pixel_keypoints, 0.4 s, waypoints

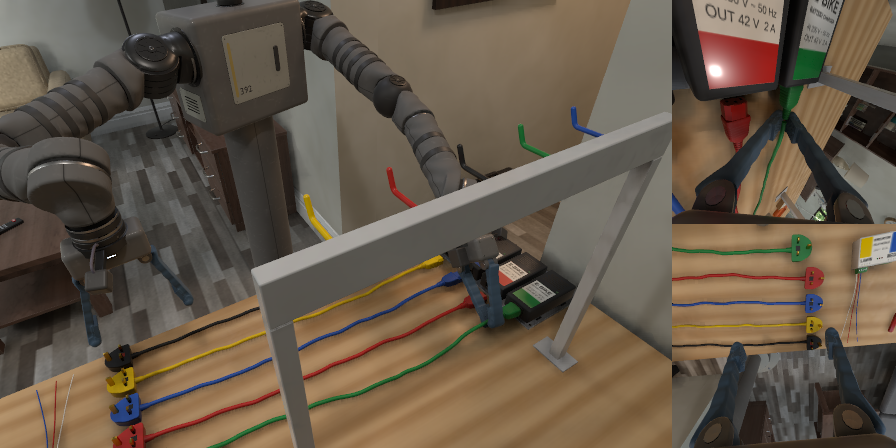R -305 143 632, 5 80 60, -84 36 -40, 124. L 303 186 780, 25 96 -10, 31 -18 -93, 2. Camera 659, -5 -79 -60

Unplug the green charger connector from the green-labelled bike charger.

R276549500351604500256666500 L625555483644647483638646477
